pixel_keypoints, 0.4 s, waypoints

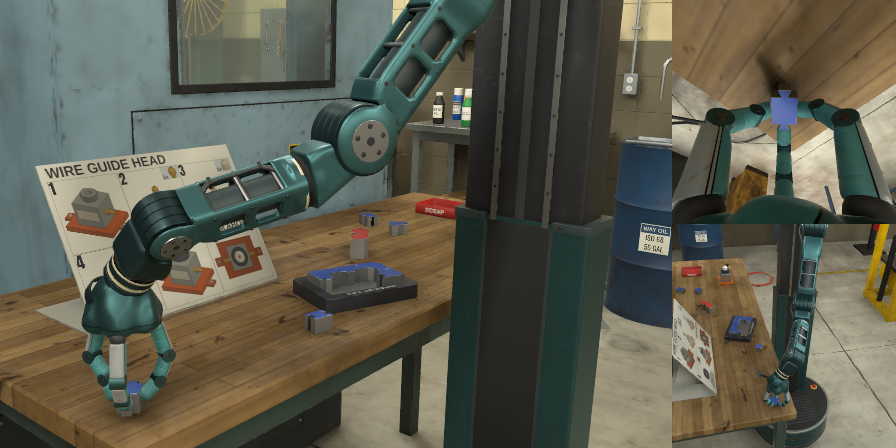R -266 218 934, -1 97 24, 91 11 -40, 26, tips 0 -23 152, 20 12 151, -16 9 150. Base. Camera 460, 2 -97 -23

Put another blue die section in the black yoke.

R288605497283733493302741500t501525487i473480481m519491489 B500500500
